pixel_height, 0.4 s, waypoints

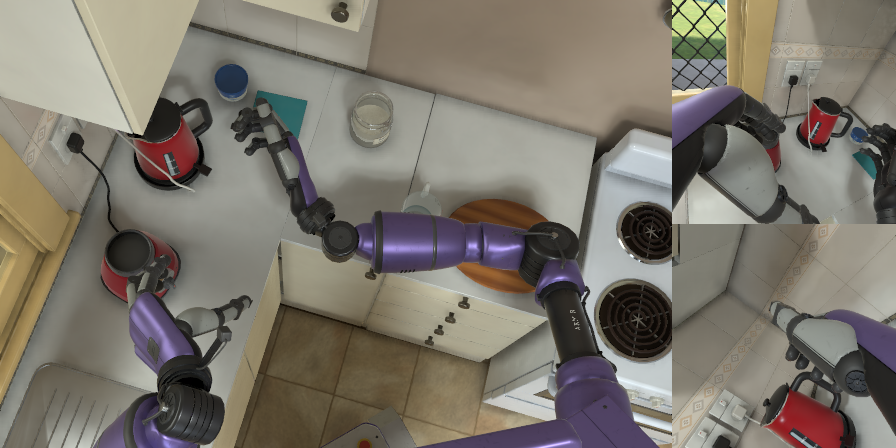R -172 1542 721, -98 -5 19, 19 -4 98, 0, tips 113 167 140, 40 140 183, 9 147 194, -24 137 185, -56 120 160. L -192 1452 378, 36 69 63, 90 -9 -42, 157, tips 26 10 218, 37 -174 220, 7 -174 219, -22 -175 213, -49 -174 184. Camera 1820, 5 94 33, 100 -5 0

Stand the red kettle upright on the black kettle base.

done
